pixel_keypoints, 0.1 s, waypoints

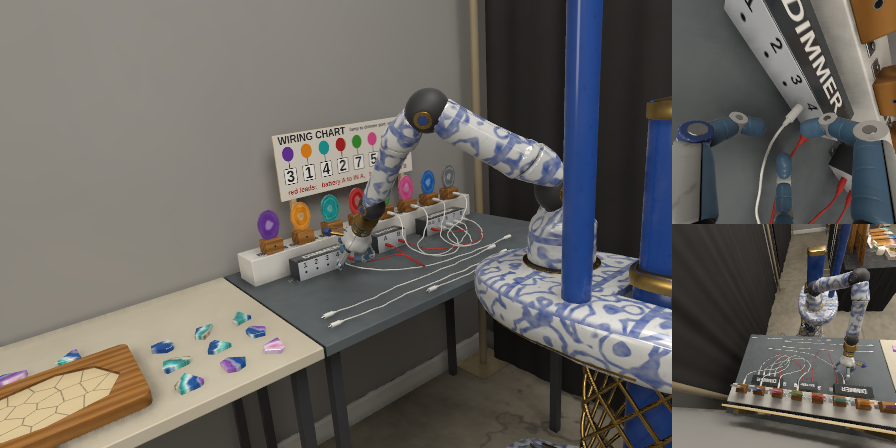R 34 109 1421, -25 62 74, 50 -57 65, 42, tips 0 -30 134, 24 14 132, -25 14 132. Base. Camera 1347, -11 -96 -26

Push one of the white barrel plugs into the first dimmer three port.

R525505491507554484516532492t500500500i501501500m500500501 B500500500
